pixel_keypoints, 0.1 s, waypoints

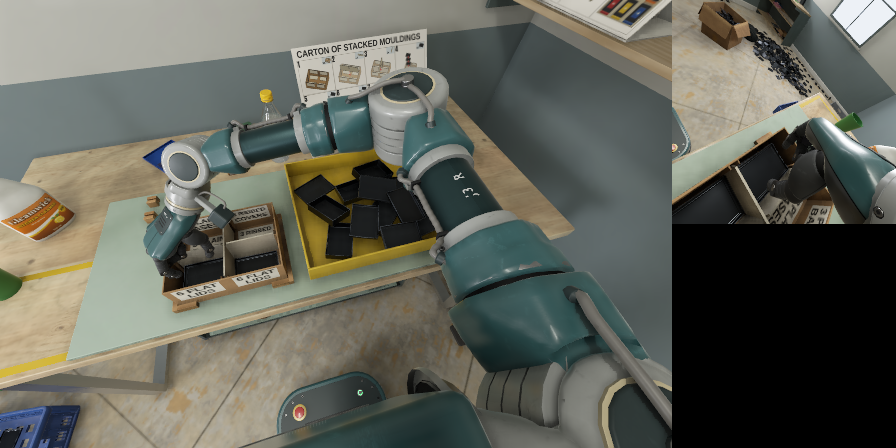R -287 78 519, 0 56 83, -75 54 -38, 33, tips 15 13 125, 15 80 126, 6 44 74, -10 40 66, -21 39 60. Base. Camera 579, 0 -56 -83

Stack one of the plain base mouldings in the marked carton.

R369447522404506501380516517t500500500i500500500m500500499l500500500 B500500500
